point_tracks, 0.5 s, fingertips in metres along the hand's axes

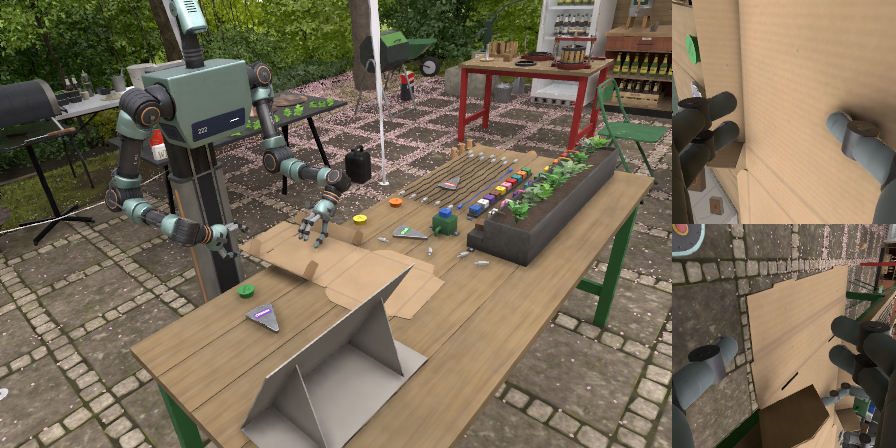R -335 65 1583, 56 18 81, 31 -95 -1, 67, tips 0 -43 145, 12 41 146, -12 41 146. L -87 56 1546, -41 89 -18, 47 38 80, 64, tips 0 40 145, 12 -41 147, -12 -41 146. Base. Camera 832, -8 -87 -48
0: (213.2, 236.0, 1.487)
1: (236.0, 253.0, 1.584)
2: (243.7, 229.7, 1.583)
3 thumb: (0.000, -0.043, 0.145)
4 index: (0.012, 0.041, 0.146)
5 middle: (-0.012, 0.041, 0.146)
10: (324.2, 208.3, 1.568)
11: (315.8, 243.5, 1.579)
12: (303.4, 234.9, 1.512)
13 thumb: (0.000, 0.040, 0.145)
14 index: (0.012, -0.041, 0.147)
15 middle: (-0.012, -0.041, 0.146)
base: (0.000, 0.000, 0.000)

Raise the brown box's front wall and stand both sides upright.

0: (224.6, 236.6, 1.523)
1: (246.0, 253.3, 1.621)
2: (253.6, 230.3, 1.620)
5 middle: (-0.012, 0.042, 0.146)
10: (324.2, 211.0, 1.574)
11: (317.1, 247.1, 1.595)
12: (301.4, 236.2, 1.509)
13 thumb: (0.000, 0.064, 0.144)
